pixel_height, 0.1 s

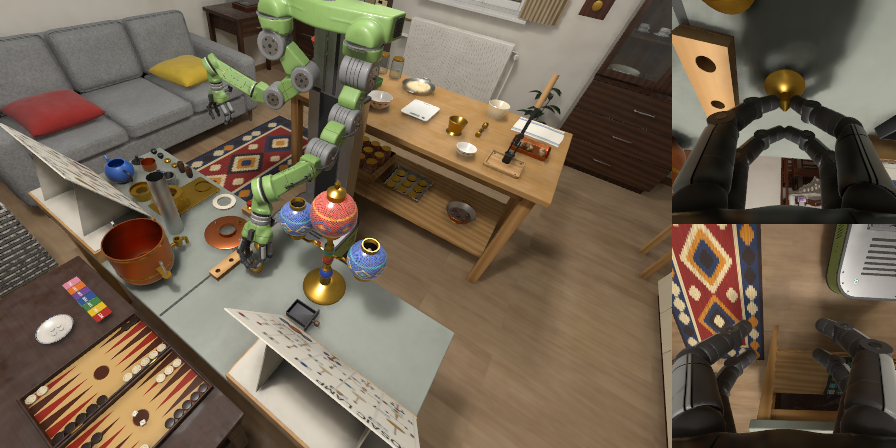R -491 824 1460, 0 100 0, 86 0 -51, 65, tips 18 -40 146, 18 40 146, -18 40 146, -18 -40 146. L -187 838 600, -17 91 -39, 92 0 -40, 8, tips 19 12 146, 18 -12 146, -18 -5 144, -18 6 144. Base. Camera 883, 7 72 69, 100 -10 0

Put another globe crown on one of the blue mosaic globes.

R221117059500500500501t500500500i500500500m500500500r500500500 L251261055500500500492t500486494i500520491m500513493r500488494 B500500500
